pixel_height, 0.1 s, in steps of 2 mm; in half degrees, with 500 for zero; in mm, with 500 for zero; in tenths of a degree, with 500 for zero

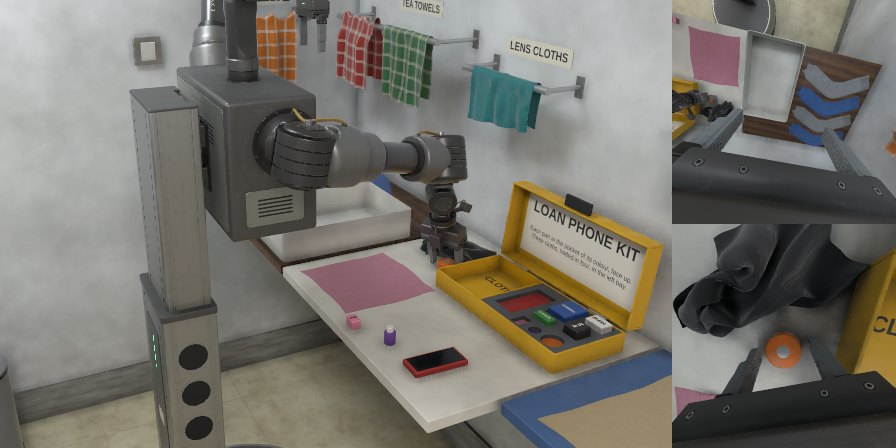R 296 849 1731, 15 97 19, 78 0 -63, 66. L -62 331 2010, 0 100 0, -43 0 90, 110. Base. Camera 1648, 0 39 92, 100 -1 0

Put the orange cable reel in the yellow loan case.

R445261400500500500496 L311043659 B500500500
